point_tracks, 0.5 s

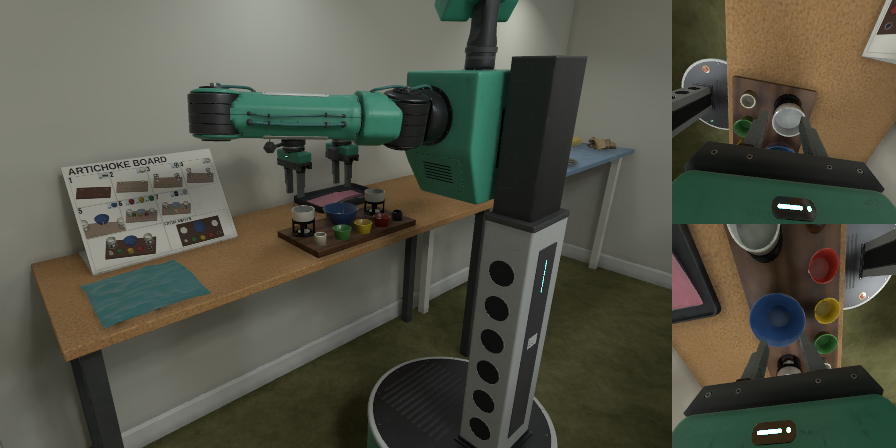R 19 -138 1394, 1 93 35, 63 27 -73, 46. L -121 -98 1277, 0 94 35, -64 -27 72, 46. Base. Camera 523, -1 -94 -35
0: (340.7, 143.2, 1.352)
1: (334.5, 178.4, 1.418)
2: (347.7, 182.4, 1.370)
10: (292.7, 149.7, 1.235)
11: (288.0, 187.7, 1.301)
12: (300.8, 192.5, 1.254)
base: (0.000, 0.000, 0.000)

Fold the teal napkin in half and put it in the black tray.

0: (340.2, 143.4, 1.351)
1: (334.1, 178.6, 1.417)
2: (347.3, 182.6, 1.369)
10: (292.2, 150.2, 1.234)
11: (287.6, 188.2, 1.300)
12: (300.4, 193.0, 1.253)
base: (-0.001, 0.080, -0.001)
